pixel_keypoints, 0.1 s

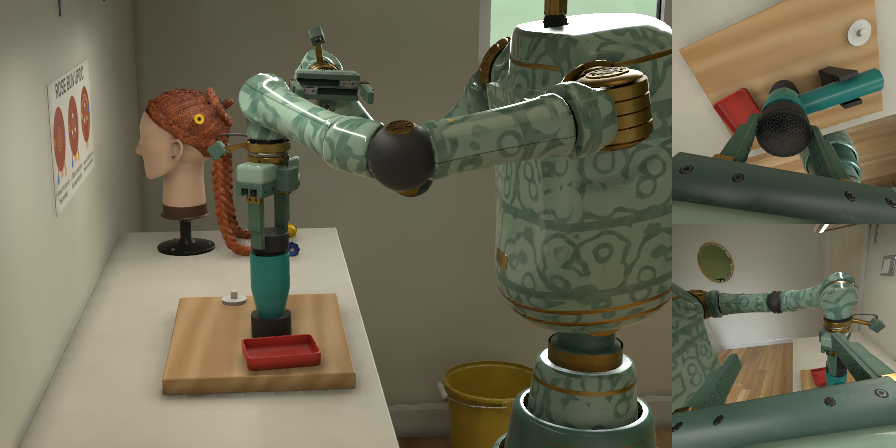R -2 -219 1857, 15 31 -94, -99 -2 -16, 110. L -103 19 1701, 0 97 24, 49 -21 85, 58. Base. Camera 627, -1 -97 -25

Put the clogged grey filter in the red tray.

R488288500 L432400499444507497421520502 B500500500
